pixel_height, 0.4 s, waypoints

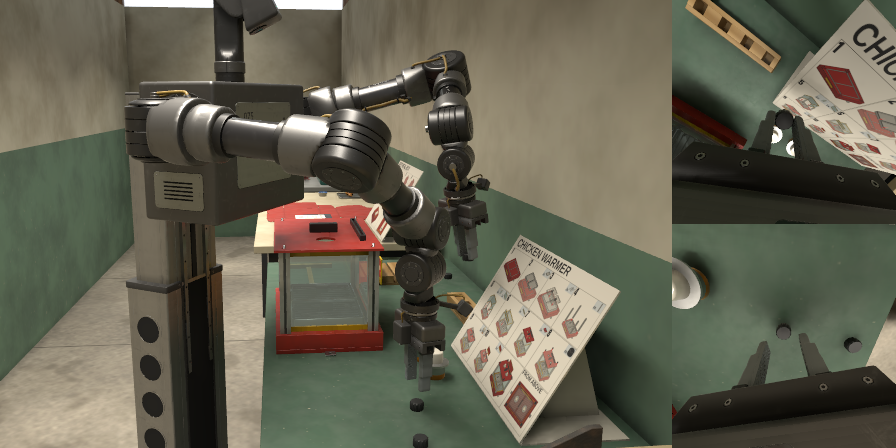R 151 505 1068, 0 100 0, 35 0 -94, 41. L 293 334 1346, 18 98 10, 48 0 -88, 25. Base. Camera 566, 0 20 98, 100 0 0

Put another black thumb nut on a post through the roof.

R416400016500500500500 L466251232500500500476 B500500500
